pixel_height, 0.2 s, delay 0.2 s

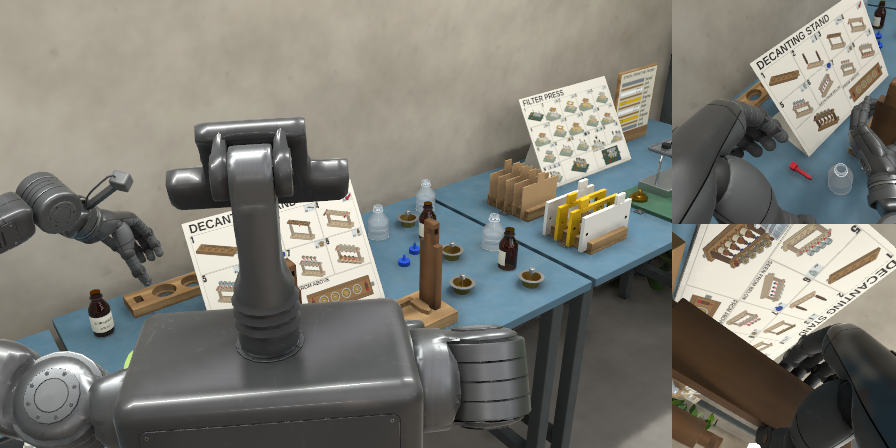R -124 734 1107, 83 1 56, -56 2 83, 50, tips 16 14 124, 21 79 126, 4 80 125, -13 79 121, -27 89 109. L -337 563 985, 42 91 3, 6 0 -100, 73, tips 15 -3 125, 21 -90 126, 3 -91 125, -13 -91 122, -28 -92 108. Base. Camera 910, -2 45 89, 100 4 0

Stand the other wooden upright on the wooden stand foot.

R288308166500500500485t500534491i499481496m500488497r500496499l500500500 L149263347500500500499t500500500i500499500m500500500r500500500l500500500 B500500500
